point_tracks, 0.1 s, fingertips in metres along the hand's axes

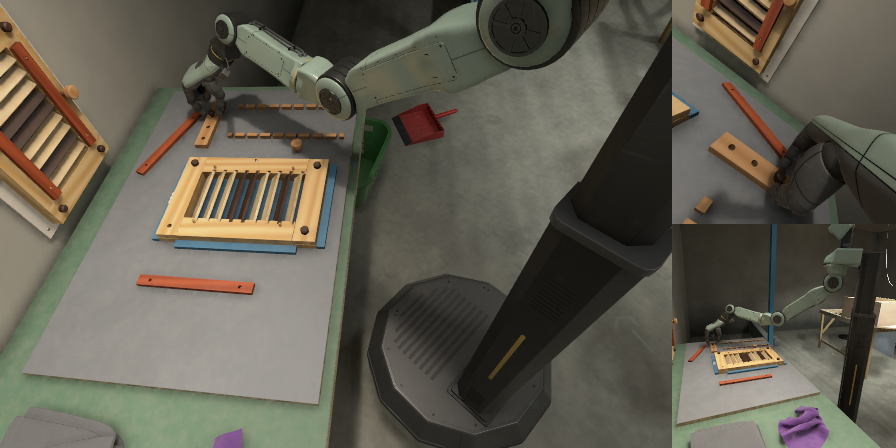R -353 -319 1130, 4 57 82, -99 -8 10, 14, tips 19 33 149, 20 79 151, 8 52 89, -13 48 80. Base. Camera 746, -10 -58 -81
0: (195.6, 71.7, 1.032)
1: (215.1, 109.7, 1.128)
2: (203.6, 109.1, 1.132)
3 thumb: (0.019, 0.033, 0.149)
4 index: (0.020, 0.079, 0.151)
5 middle: (0.008, 0.052, 0.089)
6 ring: (-0.013, 0.048, 0.080)
base: (0.000, 0.000, 0.000)

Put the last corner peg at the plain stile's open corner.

0: (195.7, 71.8, 1.032)
1: (214.6, 109.8, 1.129)
2: (204.2, 109.2, 1.132)
3 thumb: (0.019, 0.035, 0.149)
4 index: (0.021, 0.074, 0.150)
